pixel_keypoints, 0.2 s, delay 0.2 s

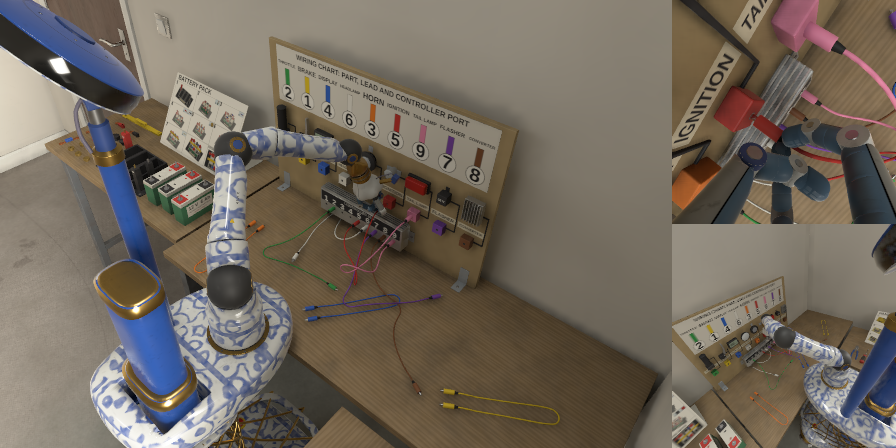R 135 -43 1657, 40 62 68, -55 75 -36, 14, tips 0 28 102, 8 2 134, -8 2 134. Base. Camera 1236, 1 -75 -66

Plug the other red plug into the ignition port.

R530437502545472500542479504t500500500i488498492m513497492
